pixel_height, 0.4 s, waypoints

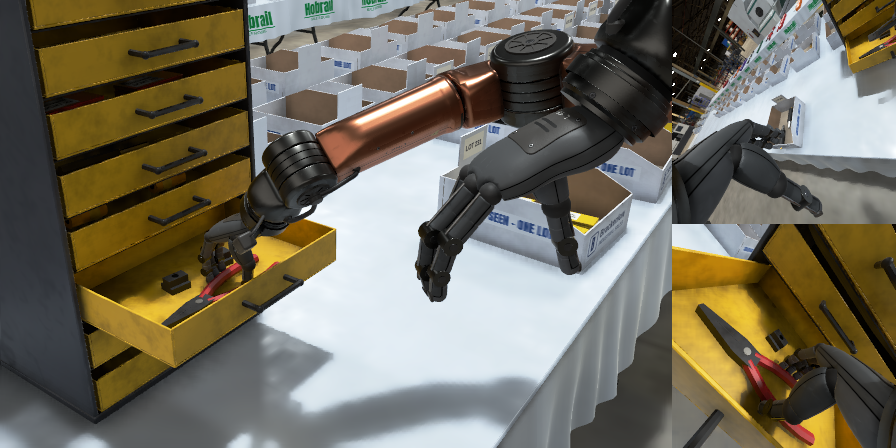R -139 489 828, -3 100 2, -81 -4 59, 50, tips 12 11 105, 18 71 105, 3 75 105, -10 76 102. L 112 237 424, 0 100 0, 99 0 16, 81, tips 13 10 103, 18 -89 104, 3 -89 105, -11 -90 102. Camera 664, 0 44 90, 100 -1 0

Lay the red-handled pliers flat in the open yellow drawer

R229282174500500500528t500483499i500512500m500512500r500511500 L500266427
